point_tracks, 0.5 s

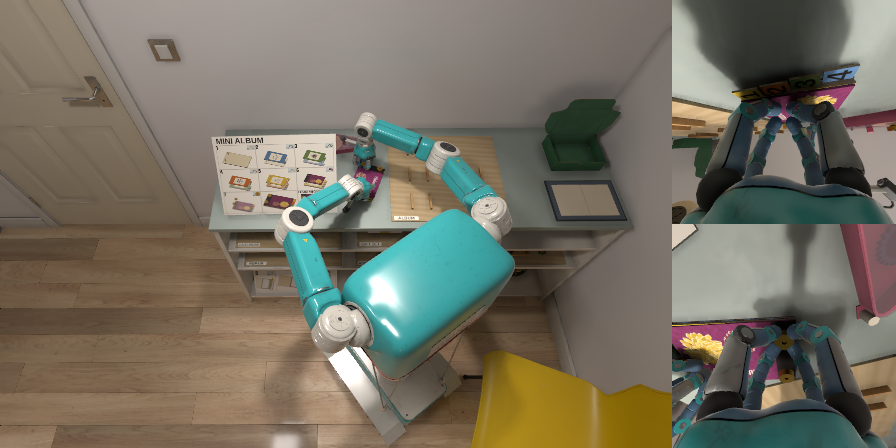R 110 -238 1655, 2 51 86, 93 -32 17, 14, tips 0 -13 123, 14 0 123, 0 14 123, -14 0 122. L 113 -133 1588, 34 -7 94, -91 24 35, 12, tips 0 13 123, 13 0 123, 0 -13 123, -12 0 123. Base. Camera 1327, -1 -51 -86
0: (364.1, 142.5, 1.552)
1: (358.9, 164.2, 1.652)
2: (366.8, 161.6, 1.658)
3: (0.000, -0.013, 0.123)
4: (0.014, 0.000, 0.123)
5: (0.000, 0.014, 0.123)
6: (-0.014, 0.000, 0.122)
10: (355.5, 187.5, 1.476)
11: (360.9, 189.0, 1.594)
12: (368.7, 186.7, 1.583)
13: (0.000, 0.013, 0.123)
14: (0.013, 0.000, 0.123)
15: (0.000, -0.013, 0.123)
16: (-0.012, 0.000, 0.123)
base: (0.000, 0.000, 0.000)

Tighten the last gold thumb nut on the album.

0: (363.8, 142.5, 1.552)
1: (360.1, 162.6, 1.656)
2: (365.3, 163.2, 1.654)
3: (0.000, 0.006, 0.110)
4: (-0.014, 0.000, 0.104)
5: (0.000, -0.015, 0.103)
6: (0.013, 0.000, 0.104)
10: (355.5, 188.0, 1.479)
11: (360.5, 189.8, 1.597)
12: (368.9, 187.4, 1.585)
13: (0.000, 0.015, 0.124)
14: (0.021, 0.000, 0.126)
15: (0.000, -0.013, 0.124)
16: (-0.013, 0.000, 0.123)
